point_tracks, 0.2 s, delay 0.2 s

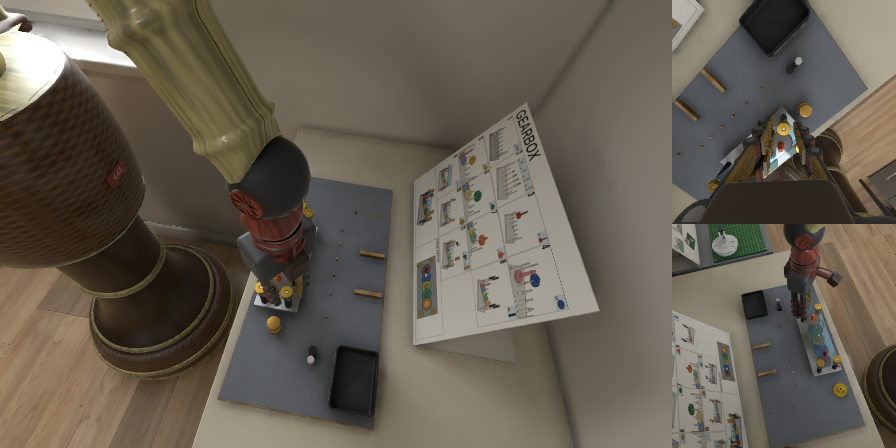R -86 112 538, -7 57 82, -75 51 -42, 30. Base. Camera 606, 6 -57 -82
0: (279.7, 254.0, 0.439)
1: (296.7, 279.7, 0.548)
2: (272.6, 297.3, 0.527)
base: (0.000, 0.000, 0.000)

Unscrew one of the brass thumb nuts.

0: (279.2, 254.1, 0.439)
1: (298.1, 291.8, 0.536)
2: (271.2, 284.5, 0.540)
